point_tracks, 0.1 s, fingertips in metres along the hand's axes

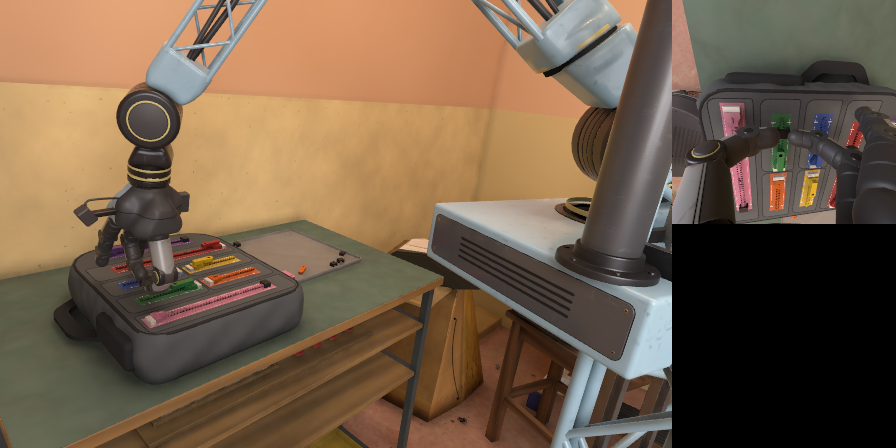R -314 95 739, -20 90 39, -69 -41 59, 9, tips 0 -18 159, 30 100 174, 0 15 161, -30 100 174. Base. Camera 1184, 9 -95 -30
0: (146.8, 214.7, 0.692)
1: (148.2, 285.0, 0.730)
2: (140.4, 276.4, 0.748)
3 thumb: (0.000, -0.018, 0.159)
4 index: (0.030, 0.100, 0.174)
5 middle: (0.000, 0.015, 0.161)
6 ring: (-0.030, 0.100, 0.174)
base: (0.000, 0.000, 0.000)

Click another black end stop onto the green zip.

0: (147.1, 214.7, 0.692)
1: (147.1, 283.6, 0.733)
2: (141.8, 277.7, 0.745)
3 thumb: (0.000, 0.004, 0.143)
4 index: (0.030, 0.097, 0.175)
5 middle: (0.000, -0.019, 0.135)
6 ring: (-0.030, 0.097, 0.175)
